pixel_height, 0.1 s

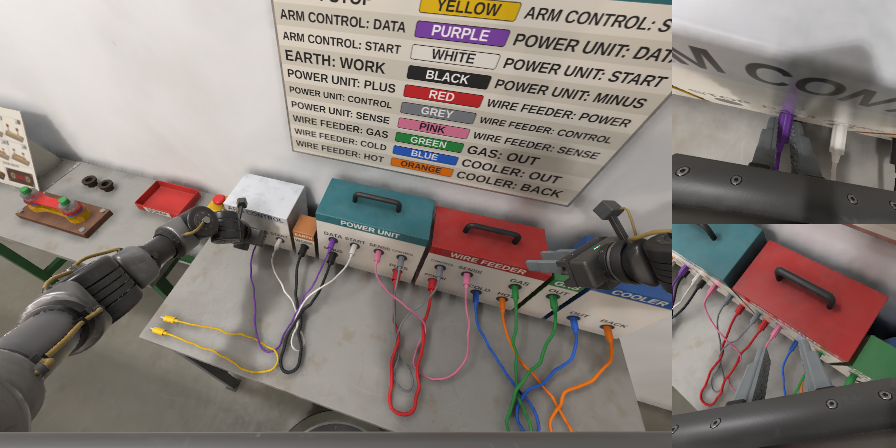R 412 504 309, -28 82 51, 88 0 47, 34. L -248 760 549, 15 87 47, 95 0 -30, 15. Base. Head 0 51. Camera 819, 0 78 62, 100 0 0

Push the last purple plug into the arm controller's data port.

R540259315500500500500 L258238059501500500516 B500500500 E500500
